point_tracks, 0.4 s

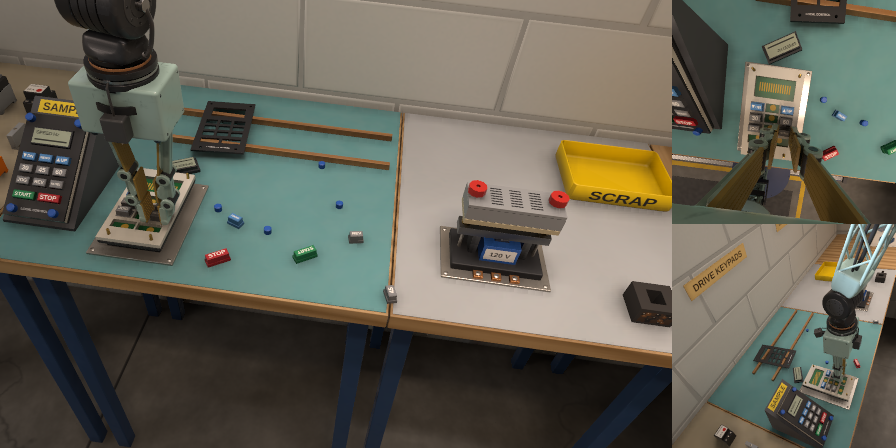R -293 -28 868, -7 71 70, 99 13 -4, 21. Camera 669, 6 -71 -70
0: (140.3, 145.6, 0.784)
1: (141.9, 204.0, 0.869)
2: (166.6, 207.4, 0.867)

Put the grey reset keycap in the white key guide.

0: (140.5, 146.1, 0.785)
1: (137.5, 203.9, 0.870)
2: (171.2, 208.5, 0.868)
